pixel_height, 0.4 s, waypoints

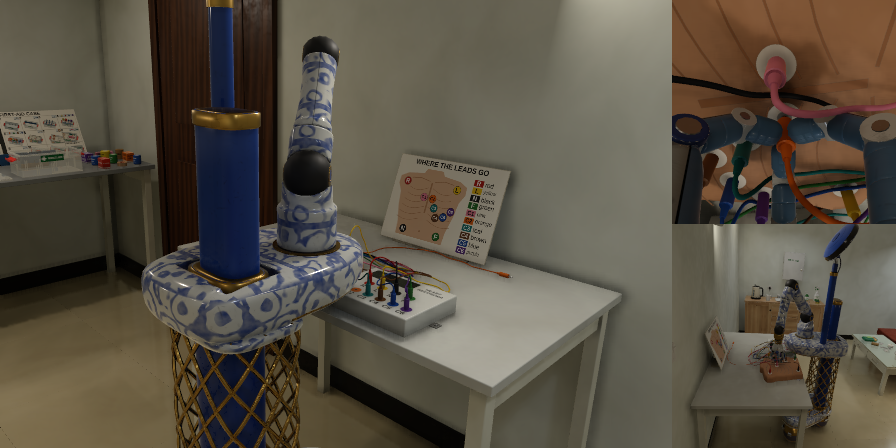R -62 549 1654, 1 100 0, 99 -1 14, 7, tips 0 -10 132, 11 6 132, -11 6 132. Base. Camera 614, 1 28 96, 100 -3 0

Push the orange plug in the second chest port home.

R309247060500500500498t500516487i478488479m522488479 B500500500
